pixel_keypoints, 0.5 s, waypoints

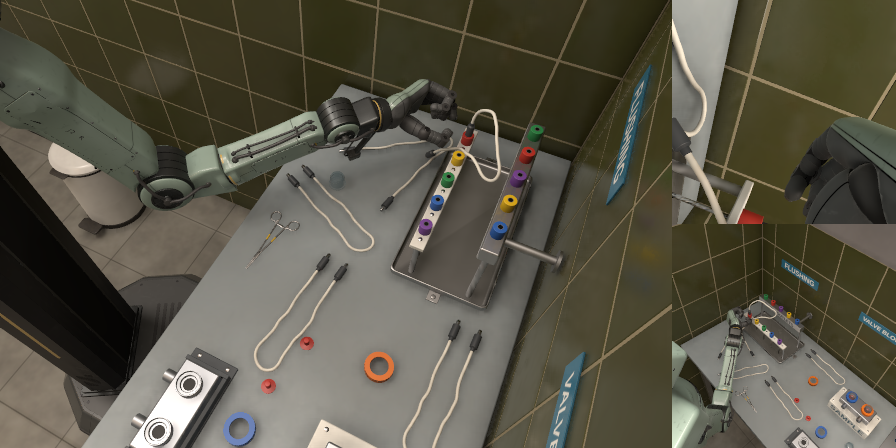R 248 -202 1050, 92 38 9, 30 -84 45, 16, tips 22 32 128, 23 81 131, 8 52 89, -14 48 79. Base. Camera 1770, 0 -55 -83

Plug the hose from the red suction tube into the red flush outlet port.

R524327517570378528575356530t500500500i500500500m500500500r500500500 B500500500
